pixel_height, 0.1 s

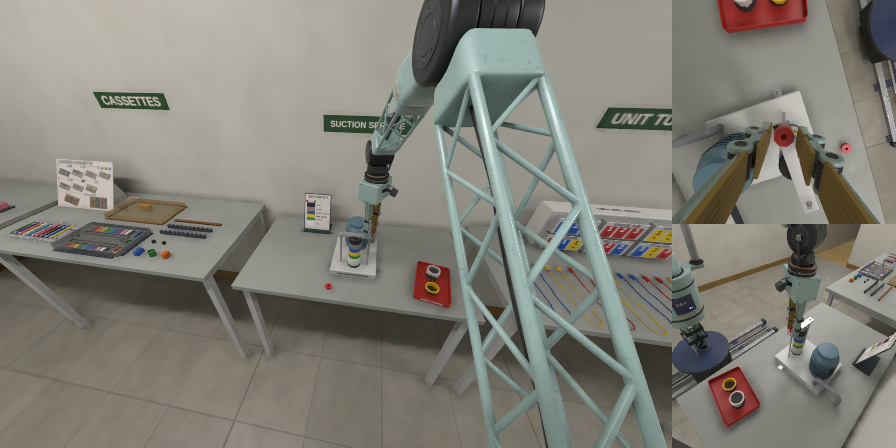R 151 587 777, 0 100 0, -59 0 -81, 38. Camera 834, 0 58 81, 100 0 0

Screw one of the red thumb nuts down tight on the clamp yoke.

R370229247500491500500
